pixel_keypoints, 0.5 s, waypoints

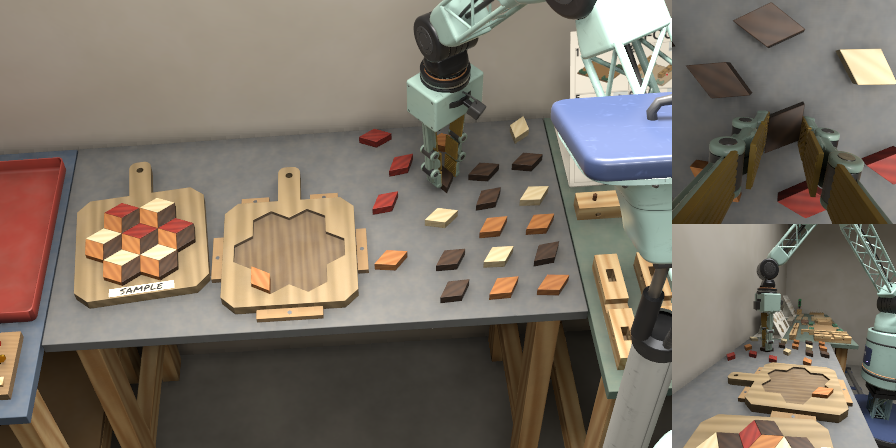R 210 -108 1988, 7 65 76, -78 51 -37, 33. Base. Camera 2285, -6 -65 -76

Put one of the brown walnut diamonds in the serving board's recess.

R593339475602399475583414478 B500500500
